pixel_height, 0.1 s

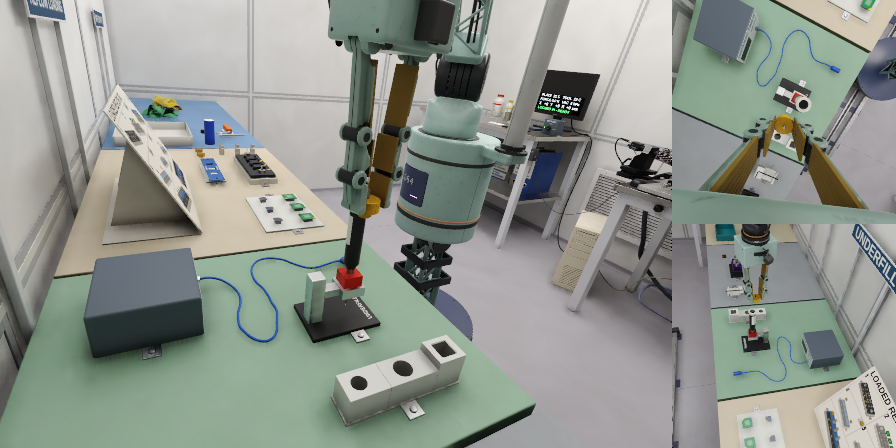R 56 149 429, -1 100 -2, 73 2 68, 34. Camera 394, 4 42 90, 99 -10 0

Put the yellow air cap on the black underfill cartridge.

R365172256502468500495
